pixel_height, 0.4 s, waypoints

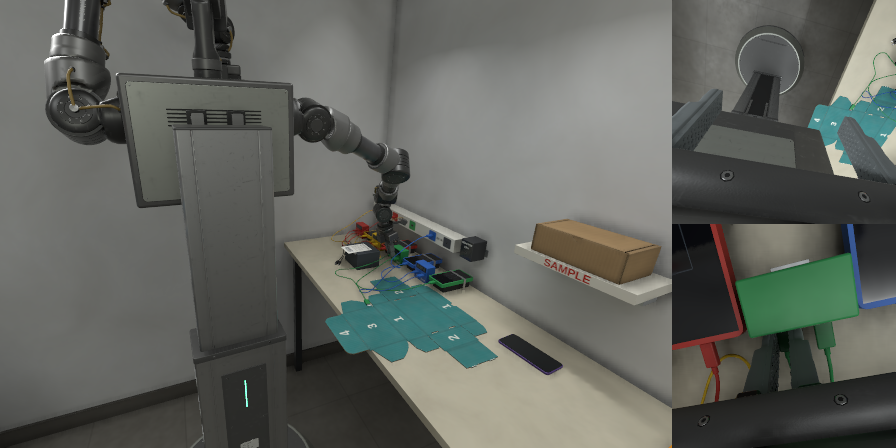R 265 610 1409, 27 95 13, 41 0 -91, 11. L -338 13 1075, 0 100 0, 90 0 44, 110. Base. Camera 653, 1 32 95, 100 -3 0

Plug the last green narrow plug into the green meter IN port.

R390252043500500500515 L221108639
